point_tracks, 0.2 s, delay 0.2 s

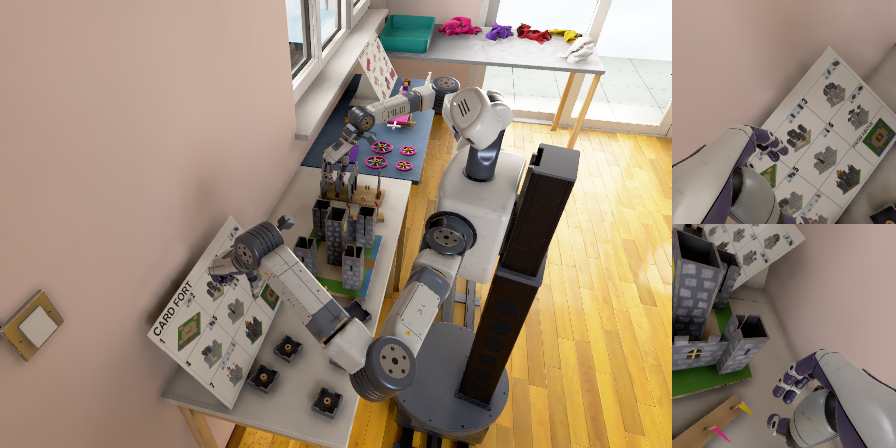R 1 -160 1536, 1 77 64, -89 30 -35, 18, tips 15 30 125, 23 63 126, 6 63 125, -10 40 66, -21 39 59. L -220 140 1010, 2 75 66, 83 36 -43, 74, tips 15 -3 124, 24 -91 126, 7 -91 125, -10 -40 66, -21 -39 59. Base. Camera 1060, -2 -76 -65
0: (335.0, 147.0, 1.460)
1: (340.0, 175.8, 1.543)
2: (330.3, 178.6, 1.529)
3: (0.015, 0.030, 0.125)
4: (0.023, 0.063, 0.126)
5: (0.006, 0.063, 0.125)
6: (-0.010, 0.040, 0.066)
7: (-0.021, 0.039, 0.059)
10: (230.5, 246.3, 0.932)
11: (254.7, 292.4, 0.990)
12: (224.7, 275.5, 1.030)
13: (0.015, -0.003, 0.124)
14: (0.024, -0.091, 0.126)
15: (0.007, -0.091, 0.125)
16: (-0.010, -0.040, 0.066)
17: (-0.021, -0.039, 0.059)
base: (0.000, 0.000, 0.000)

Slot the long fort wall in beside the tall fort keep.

0: (325.4, 132.7, 1.539)
1: (331.6, 161.9, 1.616)
2: (321.3, 161.6, 1.619)
4: (0.024, 0.063, 0.126)
7: (-0.021, 0.040, 0.059)
10: (230.3, 246.9, 0.931)
11: (254.6, 293.1, 0.989)
12: (224.7, 276.2, 1.030)
13: (0.015, -0.002, 0.124)
14: (0.023, -0.091, 0.126)
